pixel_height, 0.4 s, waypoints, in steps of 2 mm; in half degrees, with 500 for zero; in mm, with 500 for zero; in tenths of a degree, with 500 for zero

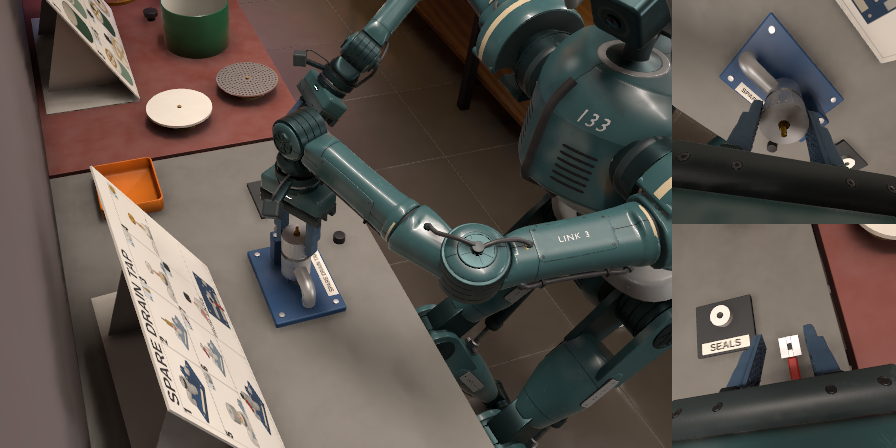R -38 868 1172, -60 76 -23, -35 0 94, 44. L -13 832 847, 0 100 0, -80 0 60, 48. Base. Camera 1715, 4 68 73, 100 -6 0

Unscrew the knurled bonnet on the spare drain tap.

R289133423500500500500 L295237443499395500491 B500500500
